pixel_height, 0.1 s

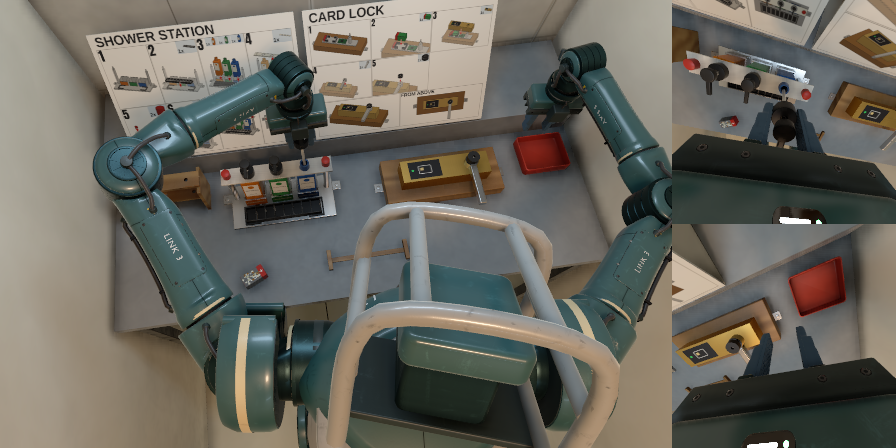R 456 898 573, 0 100 1, 100 0 1, 34. L -74 839 496, 1 100 0, 98 -1 18, 31. Base. Camera 1089, 0 94 35, 100 0 0

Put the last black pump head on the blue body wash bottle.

R535123190 L301146222500500500484 B500500500
